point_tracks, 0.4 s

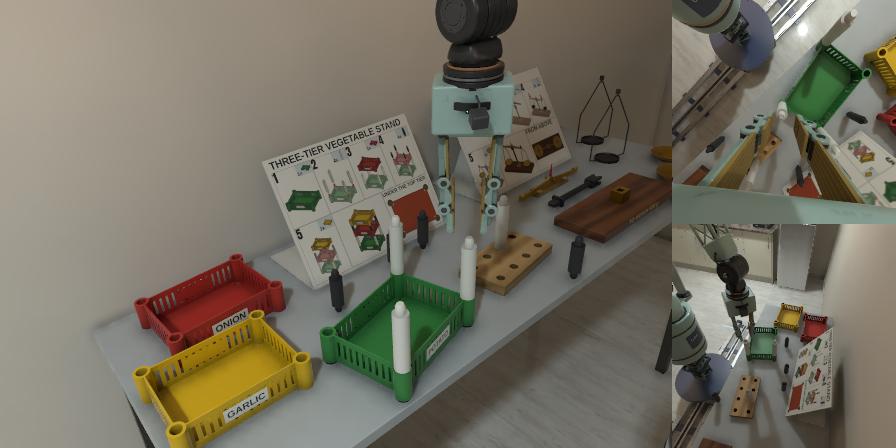R 227 -12 917, 8 87 49, -97 -4 23, 42. Base. Camera 683, -9 -87 -48
0: (468.8, 151.5, 0.858)
1: (484.6, 216.7, 0.909)
2: (447.9, 215.5, 0.924)
base: (0.000, 0.000, 0.000)

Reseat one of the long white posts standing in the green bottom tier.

0: (425.8, 129.7, 0.893)
1: (443.5, 193.8, 0.944)
2: (408.8, 193.1, 0.958)
